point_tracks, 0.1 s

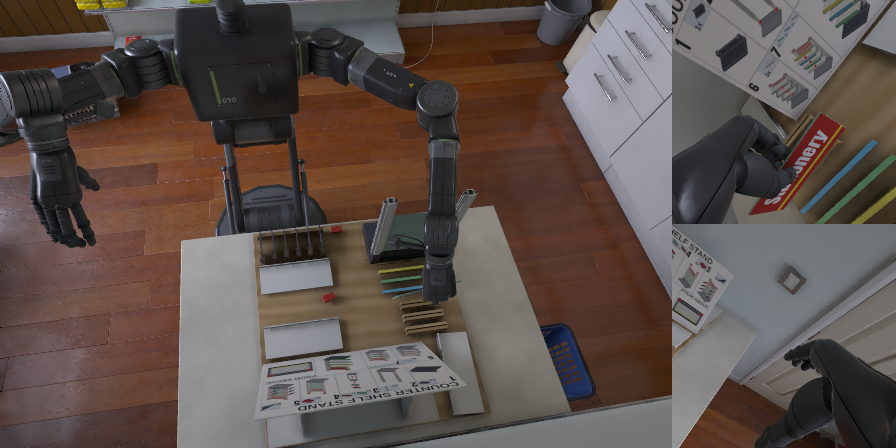R -452 -21 792, -4 48 88, 15 87 -47, 96, tips 15 -12 123, 21 106 124, 4 106 125, -13 107 122, -28 104 102. L 236 165 1091, 14 25 96, 3 -97 25, 0, tips 16 -40 124, 21 -55 126, 4 -51 125, -13 -47 122, -28 -49 109. Base. Camera 1981, 4 -48 -88
0: (55.4, 173.7, 0.687)
1: (93.4, 185.6, 0.819)
2: (85.9, 239.5, 0.764)
3: (0.015, -0.012, 0.123)
4: (0.021, 0.106, 0.124)
5: (0.004, 0.106, 0.125)
6: (-0.013, 0.107, 0.122)
7: (-0.028, 0.104, 0.102)
10: (431.6, 282.5, 0.976)
11: (427.9, 284.0, 1.093)
12: (428.2, 291.9, 1.088)
13: (0.016, -0.040, 0.124)
14: (0.021, -0.055, 0.126)
15: (0.004, -0.051, 0.125)
16: (-0.013, -0.047, 0.122)
17: (-0.028, -0.049, 0.109)
base: (0.000, 0.000, 0.000)

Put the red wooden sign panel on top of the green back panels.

0: (55.6, 173.4, 0.687)
1: (93.5, 185.4, 0.819)
2: (85.9, 239.3, 0.764)
10: (434.4, 266.0, 0.945)
11: (430.6, 273.4, 1.060)
12: (431.0, 281.4, 1.054)
13: (0.016, -0.053, 0.119)
14: (0.021, -0.046, 0.123)
15: (0.005, -0.046, 0.123)
16: (-0.013, -0.045, 0.121)
17: (-0.027, -0.049, 0.109)
